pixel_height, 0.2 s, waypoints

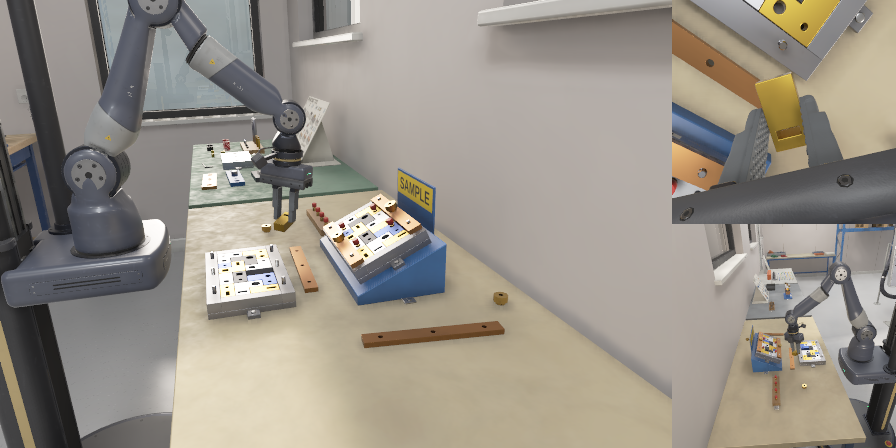R -129 349 1102, -10 99 -1, -91 -9 40, 27. Base. Camera 457, -1 32 95, 100 3 0

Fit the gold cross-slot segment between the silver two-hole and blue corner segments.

R264233103486570507473 B500500500
